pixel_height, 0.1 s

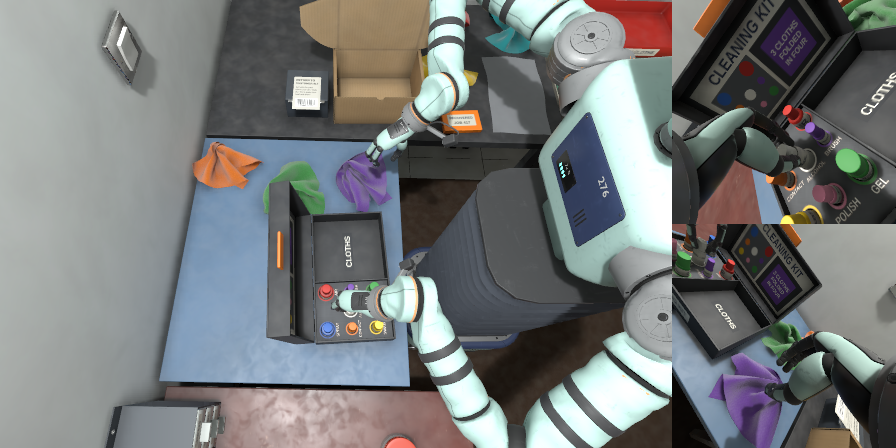R 128 719 465, 0 100 0, -96 0 -26, 27, tips 13 20 104, 18 60 105, 4 60 105. L 47 789 141, 0 100 0, 100 0 -8, 13, tips 13 -25 104, 18 -50 105, 4 -52 105. Base. Camera 870, 2 92 39, 100 -2 0

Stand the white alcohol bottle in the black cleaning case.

R384159151500500500501t500500500m500500500 L350305074500500500487t500492498i500504499m500503499
